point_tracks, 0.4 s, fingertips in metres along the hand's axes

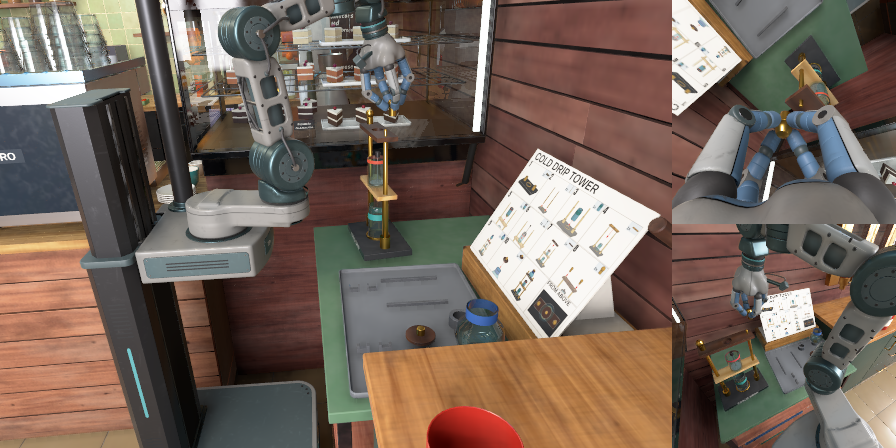R 136 -300 1133, 29 80 53, -24 -48 84, 18, tips 0 -19 158, 18 0 157, 0 18 158, -20 0 157. Camera 625, -4 -91 -41
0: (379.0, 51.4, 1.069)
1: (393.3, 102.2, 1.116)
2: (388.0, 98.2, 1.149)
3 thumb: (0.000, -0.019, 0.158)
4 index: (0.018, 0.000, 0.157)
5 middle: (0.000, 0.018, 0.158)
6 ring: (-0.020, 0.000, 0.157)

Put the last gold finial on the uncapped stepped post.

0: (373.5, 63.1, 1.098)
1: (385.7, 111.1, 1.156)
2: (381.7, 108.6, 1.175)
3 thumb: (0.000, -0.009, 0.153)
4 index: (0.004, 0.000, 0.150)
5 middle: (0.000, 0.002, 0.150)
6 ring: (-0.005, 0.000, 0.150)
